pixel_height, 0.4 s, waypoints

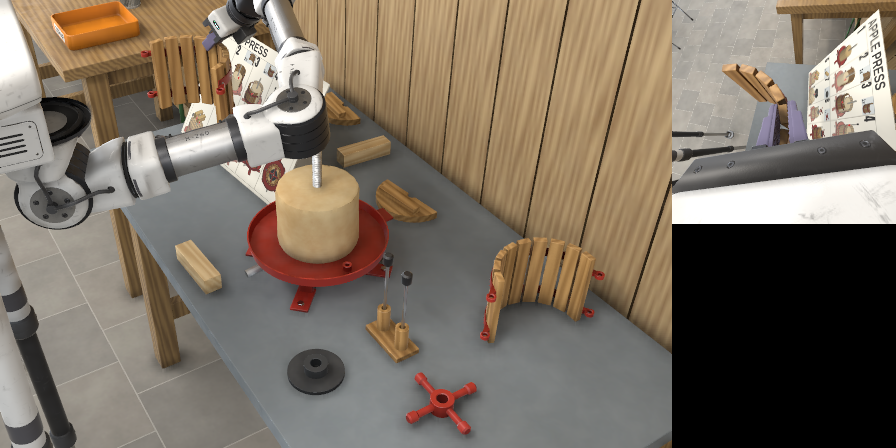R -245 684 1482, -56 71 44, 62 0 79, 12. Base. Camera 1048, 0 61 79, 100 0 0

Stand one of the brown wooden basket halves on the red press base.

R211040366499500500488 B564455553
